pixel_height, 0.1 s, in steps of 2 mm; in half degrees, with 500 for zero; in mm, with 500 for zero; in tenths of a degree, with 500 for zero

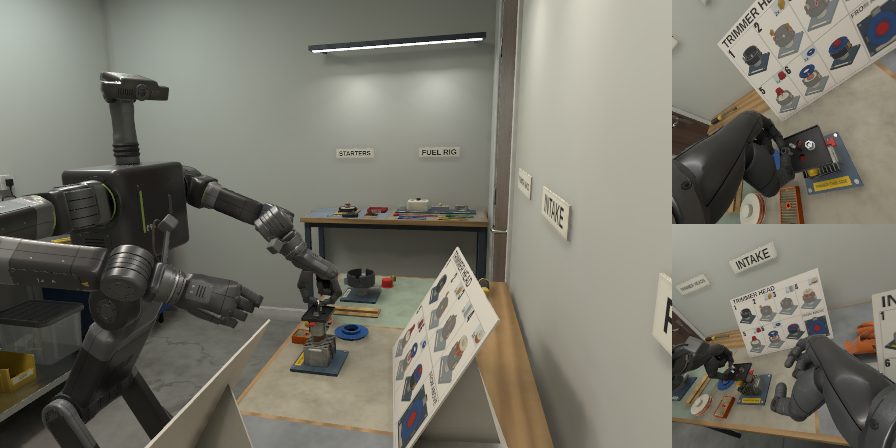R -182 320 832, 34 57 75, 91 1 -42, 14, tips 17 26 107, 17 68 107, 6 43 74, -10 41 66, -21 39 59. L -46 408 1026, 1 100 0, -100 1 5, 1, tips 18 -34 107, 18 -57 108, 7 -44 67, -10 -42 60, -21 -40 54. Base. Camera 1420, -1 20 98, 100 3 0

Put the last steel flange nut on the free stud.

R244302550500500500501t500500500i500500500m500500500r500500499l499500499 L321306505499500501499t500497498i501503498m500500499r500500500l500500500 B500500500
